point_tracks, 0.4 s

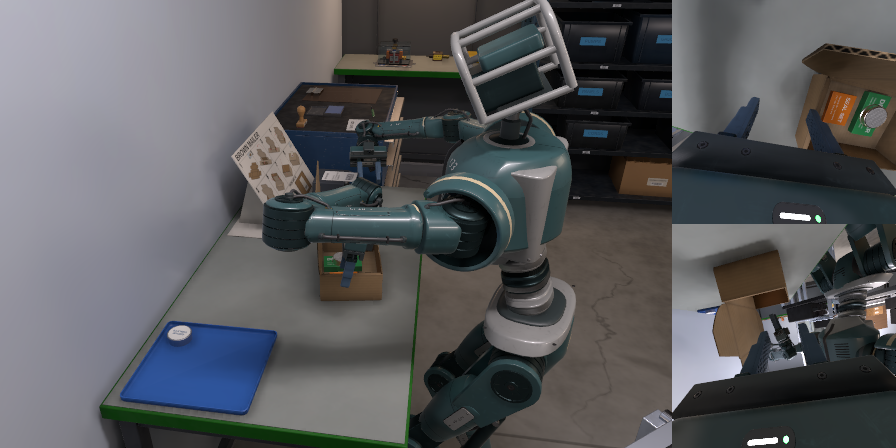R 100 -134 1687, 1 77 -64, 100 0 1, 40. L 22 114 1335, -20 86 47, -1 -48 88, 66. Base. Camera 863, -1 -88 -48
0: (366.9, 150.2, 1.764)
1: (358.5, 178.0, 1.686)
2: (378.7, 177.9, 1.687)
10: (355.2, 228.0, 1.278)
11: (343.8, 261.8, 1.372)
12: (344.8, 282.3, 1.297)
base: (0.000, 0.000, 0.000)

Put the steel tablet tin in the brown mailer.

0: (366.9, 150.2, 1.763)
1: (358.5, 178.0, 1.686)
2: (378.7, 177.9, 1.687)
10: (329.5, 252.4, 1.204)
11: (319.6, 286.3, 1.298)
12: (318.8, 309.6, 1.223)
